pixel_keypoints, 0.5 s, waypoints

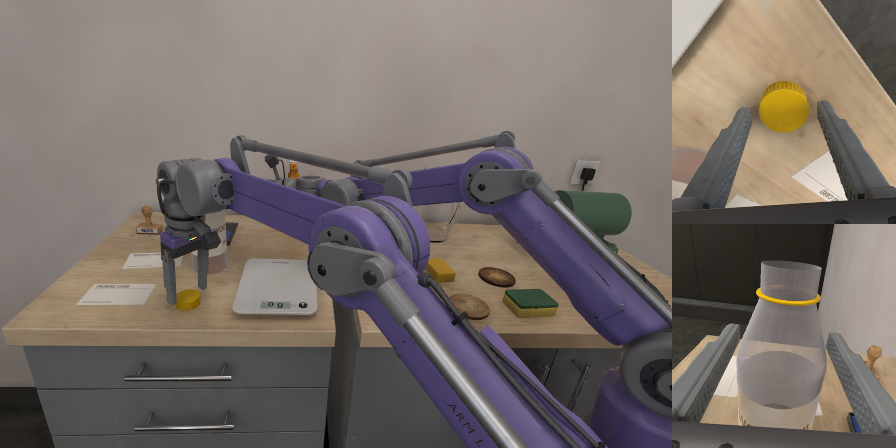R -293 -64 834, -99 4 -15, -15 -39 91, 80. L -300 133 752, -15 89 43, -56 28 -78, 60. Camera 469, 7 -92 -39

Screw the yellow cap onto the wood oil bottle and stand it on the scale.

R416476513358491514367468513 L350533511
